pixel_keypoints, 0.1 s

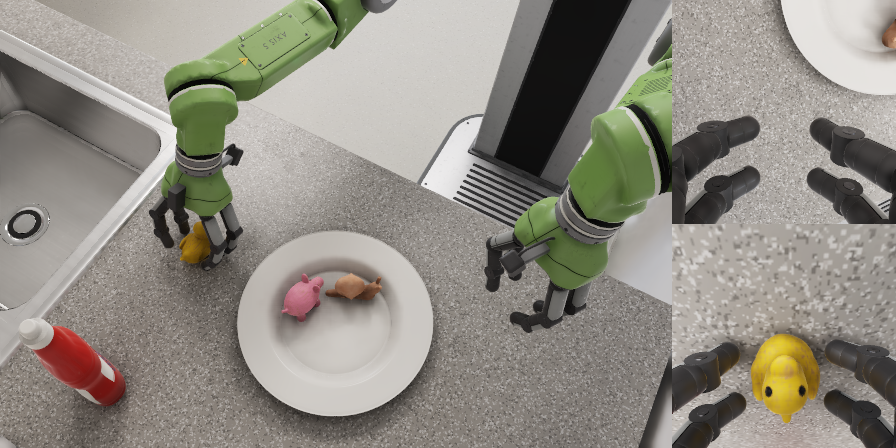R -208 30 903, -18 73 66, 86 45 -26, 52, tips 19 -35 146, 18 34 147, -18 34 147, -18 -34 146. L 211 81 709, -18 57 80, -48 -76 43, 30, tips 19 23 146, 18 -23 147, -18 -23 147, -18 24 147. Camera 827, -1 -48 -88

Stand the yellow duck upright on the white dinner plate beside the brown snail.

R363436501343515500377544502t500504501i500495500m500495500r500505500 L729518500666574502694632499t500500500i500500500m500499500r500500500
